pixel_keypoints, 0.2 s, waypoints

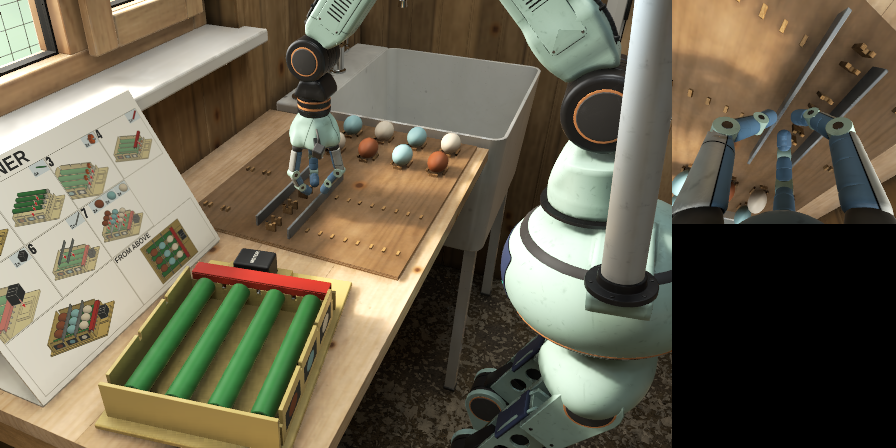R -39 -75 1201, 0 84 54, -91 -22 34, 20, tips 0 -18 147, 16 9 147, -15 9 146. Base. Camera 650, 0 -84 -55

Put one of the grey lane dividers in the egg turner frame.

R478363506489451504468444506t500500500i500500500m500500500
